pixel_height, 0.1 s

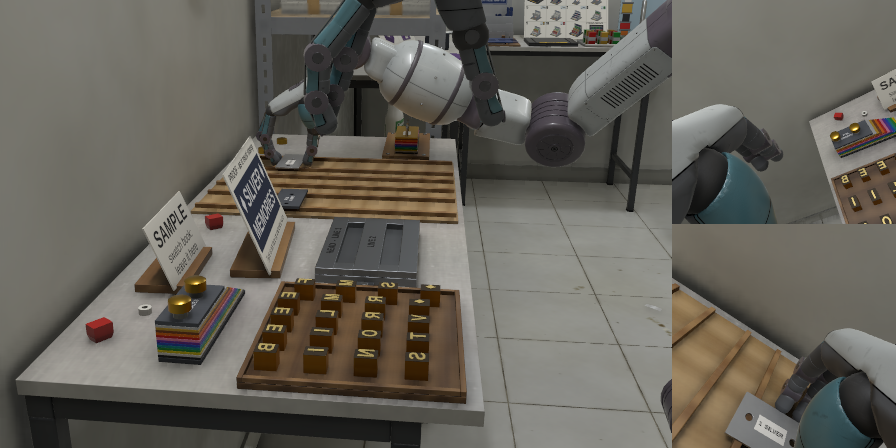R -94 388 1503, -2 100 0, -99 -2 13, 45, tips 21 23 154, 30 88 154, 5 89 154. L 62 124 643, 0 100 0, 100 0 5, 119, tips 22 14 152, 30 -130 154, 6 -130 154. Base. Camera 415, 0 34 94, 100 0 0

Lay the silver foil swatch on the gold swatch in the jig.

R289156025500500501485t500504499i500499500m500500500 L407107291500500500500 B500500500
